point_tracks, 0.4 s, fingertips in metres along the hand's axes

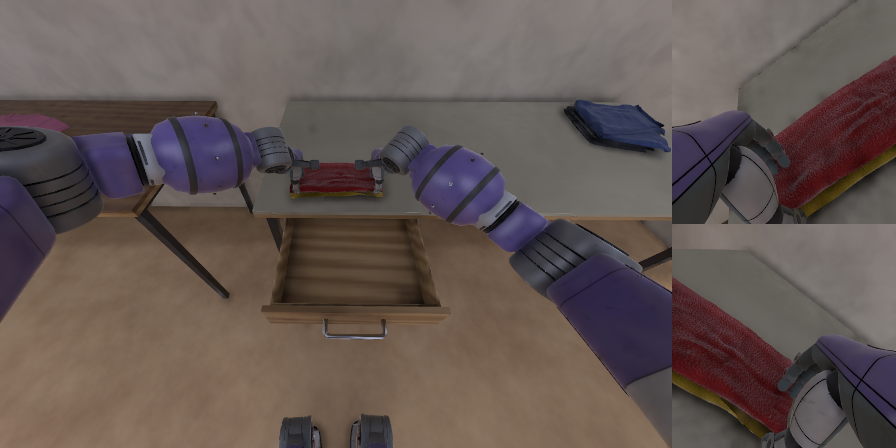R 114 -123 645, 0 53 85, 0 -85 53, 48, tips 15 15 124, 21 78 126, 4 78 125, -13 79 121. L -108 -122 645, 1 53 85, -1 85 -53, 48, tips 15 -15 124, 21 -78 125, 4 -78 125, -13 -78 121. Base. Head 0 52. Camera 1265, 0 -62 -78
0: (382.0, 146.0, 0.543)
1: (375.8, 189.4, 0.626)
2: (373.6, 171.8, 0.663)
3 thumb: (0.015, 0.015, 0.124)
4 index: (0.021, 0.078, 0.126)
5 middle: (0.004, 0.078, 0.125)
6 ring: (-0.013, 0.079, 0.121)
10: (290.2, 146.3, 0.543)
11: (296.3, 189.6, 0.627)
12: (298.6, 172.1, 0.663)
13 thumb: (0.015, -0.015, 0.124)
14 index: (0.021, -0.078, 0.125)
15 middle: (0.004, -0.078, 0.125)
16 ring: (-0.013, -0.078, 0.121)
base: (0.000, 0.000, 0.000)
head: (0.001, 0.901)

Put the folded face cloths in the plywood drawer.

0: (381.5, 150.5, 0.553)
1: (375.4, 192.6, 0.637)
2: (373.3, 174.9, 0.673)
3 thumb: (0.015, 0.016, 0.124)
5 middle: (0.004, 0.079, 0.125)
10: (291.3, 151.2, 0.552)
11: (297.0, 193.1, 0.637)
12: (299.2, 175.4, 0.672)
16 ring: (-0.013, -0.079, 0.122)
